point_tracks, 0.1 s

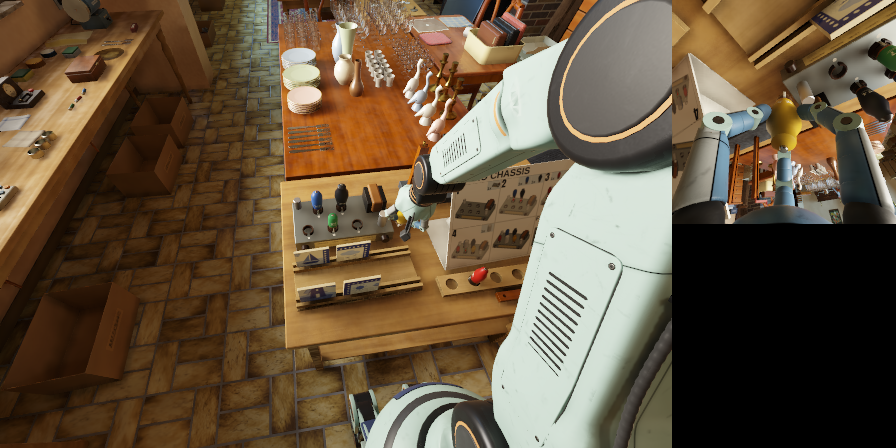R 187 -23 732, 0 27 96, -61 -76 22, 35, tips 0 -25 146, 21 13 146, -23 13 146. Base. Camera 769, 0 -59 -81
0: (417.1, 198.6, 0.617)
1: (411.0, 222.2, 0.726)
2: (397.5, 206.9, 0.738)
3: (0.000, -0.025, 0.146)
4: (0.021, 0.013, 0.146)
5: (-0.023, 0.013, 0.146)
base: (0.000, 0.000, 0.000)

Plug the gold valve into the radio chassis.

0: (392.1, 177.5, 0.648)
1: (389.0, 206.7, 0.751)
2: (376.9, 199.0, 0.761)
3: (0.000, -0.007, 0.138)
4: (0.002, 0.001, 0.135)
5: (-0.002, 0.000, 0.135)
